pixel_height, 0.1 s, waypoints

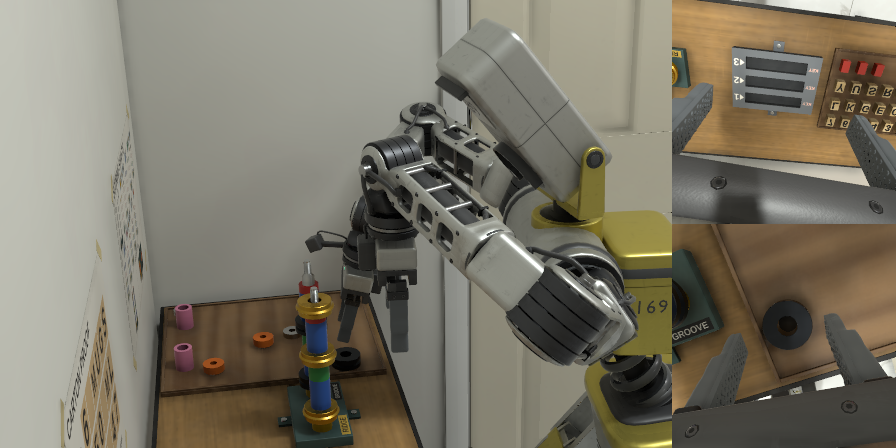R -25 860 1675, -26 97 0, 2 0 100, 64. L 47 623 1221, 0 100 0, 1 0 -100, 110. Base. Camera 945, -2 37 93, 100 5 0

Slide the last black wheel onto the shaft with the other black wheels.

R344326082500500500500 L395319322 B500500500
